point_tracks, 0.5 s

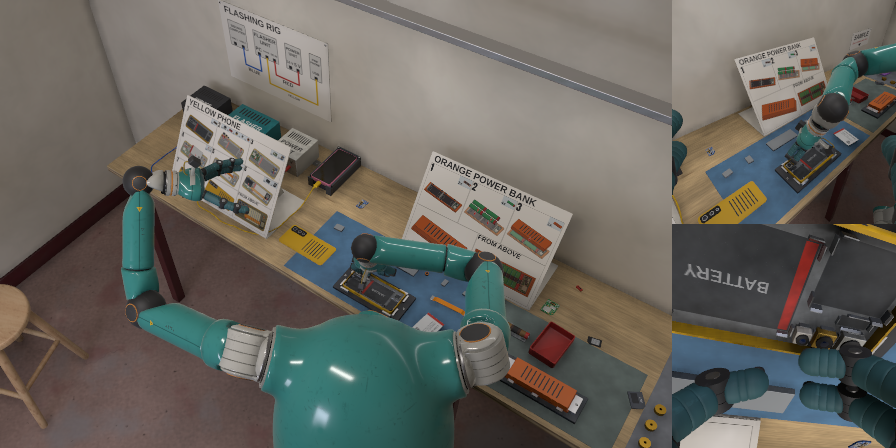R 111 135 1969, 16 32 94, -95 -21 23, 17, tips 0 -18 129, 12 17 130, -12 17 130. L -232 -90 1666, 94 3 33, 19 76 -62, 126, tips 0 75 145, 12 -74 147, -12 -74 147. Base. Camera 1609, -3 -66 -75
0: (369.2, 259.2, 1.856)
1: (380.2, 272.0, 1.964)
2: (367.6, 269.0, 1.973)
3: (0.000, -0.018, 0.129)
4: (0.012, 0.017, 0.130)
5: (-0.012, 0.017, 0.130)
10: (188.2, 183.1, 1.626)
11: (241.9, 208.2, 1.620)
12: (235.6, 164.1, 1.711)
13: (0.000, 0.075, 0.145)
14: (0.012, -0.074, 0.147)
15: (-0.012, -0.074, 0.147)
base: (0.000, 0.000, 0.000)

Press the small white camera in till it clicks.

0: (369.3, 262.9, 1.869)
1: (380.1, 275.5, 1.977)
2: (367.7, 272.5, 1.985)
4: (0.012, 0.017, 0.131)
10: (188.2, 183.0, 1.626)
11: (241.9, 208.2, 1.620)
12: (235.6, 164.1, 1.711)
